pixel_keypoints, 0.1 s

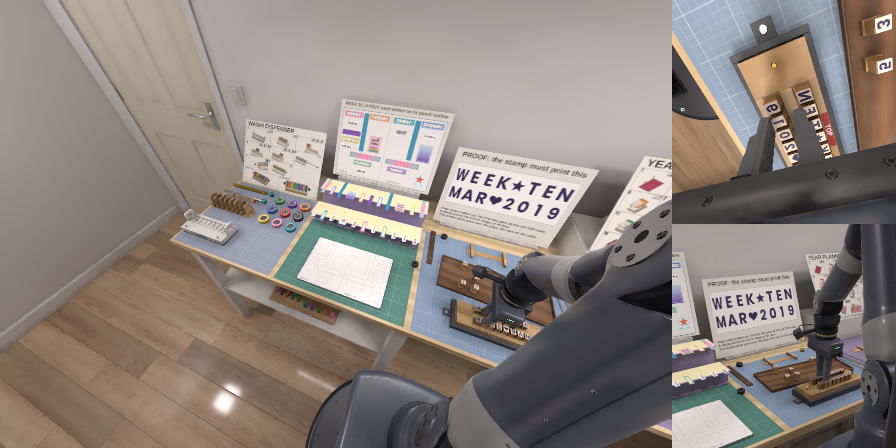R 417 252 615, 0 69 73, 44 -65 62, 22. Base. Camera 686, 0 -69 -72

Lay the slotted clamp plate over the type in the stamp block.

R693604503662652488669617517 B500500500
